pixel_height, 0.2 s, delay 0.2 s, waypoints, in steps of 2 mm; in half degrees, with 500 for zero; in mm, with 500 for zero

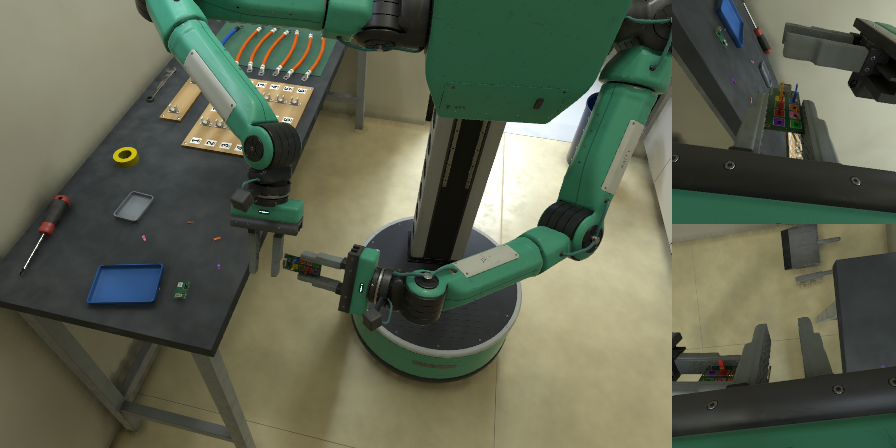R -119 691 498, -10 87 -49, -98 -1 18, 26. L -50 717 518, -95 1 31, 15 -87 47, 29. Camera 1679, 0 76 65, 100 0 0

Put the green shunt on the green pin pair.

R240252494506434513500 L306265481500500500471
